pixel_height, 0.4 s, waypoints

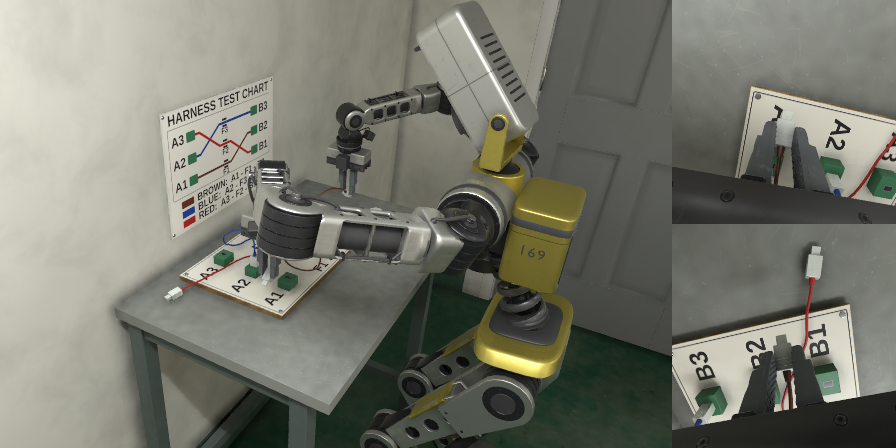R 68 649 1386, 3 100 7, 88 0 -47, 17. L -105 650 969, -2 100 -7, -89 1 46, 17. Base. Camera 746, 3 48 88, 100 -6 0

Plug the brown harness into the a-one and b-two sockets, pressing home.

R337190093470500516483 L274265092530500484483 B500500500
